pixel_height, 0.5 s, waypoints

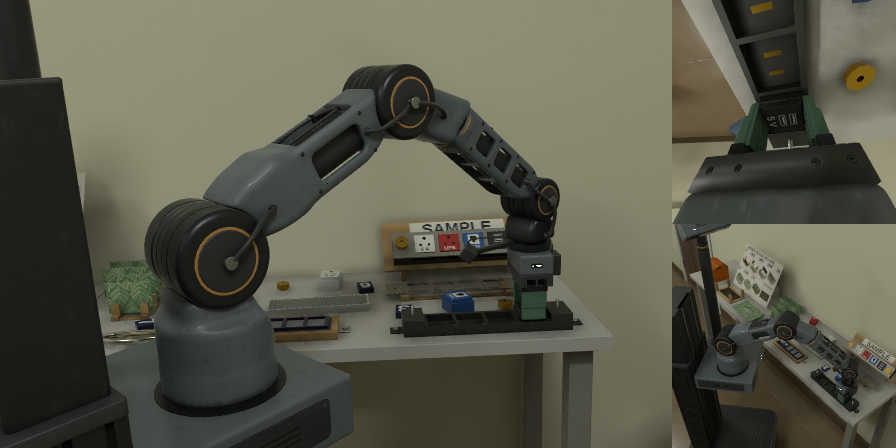R 301 424 1062, 0 100 0, 3 0 100, 44. Base. Camera 458, -2 24 97, 100 6 0

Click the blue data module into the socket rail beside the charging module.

R528305035500500500520 B500500500
